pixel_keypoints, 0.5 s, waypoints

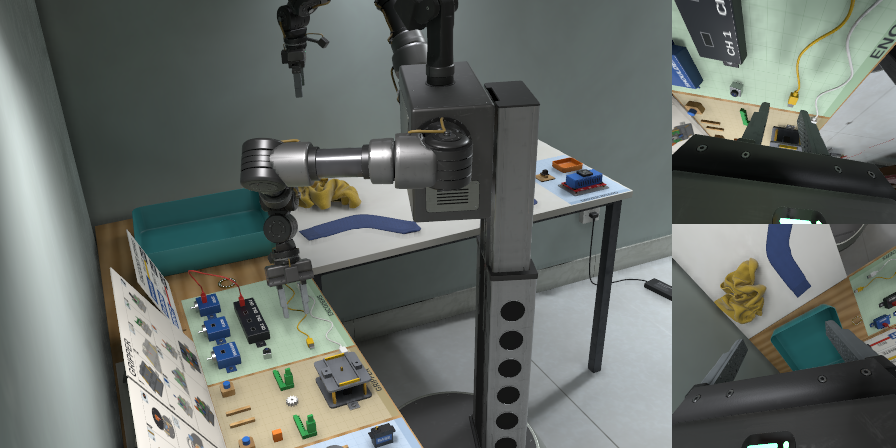R -108 -409 2161, 7 89 46, -1 46 -89, 110. L -98 213 1773, 18 98 6, 96 -18 22, 40. Base. Camera 1074, -7 -89 -46

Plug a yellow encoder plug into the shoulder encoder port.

R460235500 L461577512482644498459652499 B500500500
